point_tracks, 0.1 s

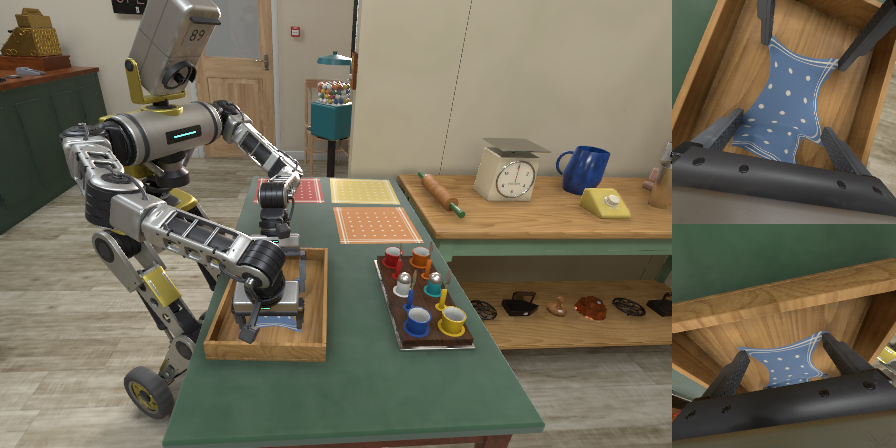R -131 198 734, -6 65 76, -100 -1 -7, 102. L -137 145 834, 2 100 3, -99 2 -14, 108. Base. Camera 543, 4 -89 -46
0: (265.3, 291.2, 0.644)
1: (300.4, 321.4, 0.739)
2: (239.3, 321.7, 0.730)
10: (273.8, 234.0, 0.830)
11: (246.3, 287.8, 0.825)
12: (303.2, 285.1, 0.843)
base: (0.000, 0.000, 0.000)

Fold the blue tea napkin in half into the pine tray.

0: (266.2, 301.2, 0.649)
1: (300.0, 332.1, 0.742)
2: (238.5, 330.2, 0.734)
10: (275.1, 241.7, 0.839)
11: (247.8, 294.1, 0.841)
12: (304.1, 291.7, 0.858)
